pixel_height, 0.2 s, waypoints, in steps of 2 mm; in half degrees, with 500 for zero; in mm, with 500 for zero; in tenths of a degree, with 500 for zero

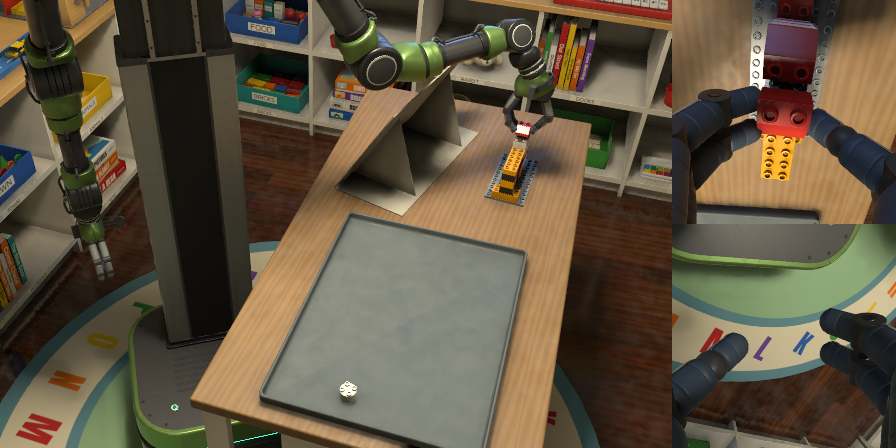R -576 1411 1451, 17 92 -35, 41 -39 -82, 45, tips 0 -32 145, 12 30 147, -12 30 147. L 464 1054 1589, -4 100 2, 93 4 -37, 25, tips 0 21 144, 12 -21 146, -12 -21 146. Base. Camera 1989, 1 65 76, 100 -1 0

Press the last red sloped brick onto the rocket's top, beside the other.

R102269289500500500501t500499500i500500500m500500500 L522130460500500500486t500475489i500524490m500522491
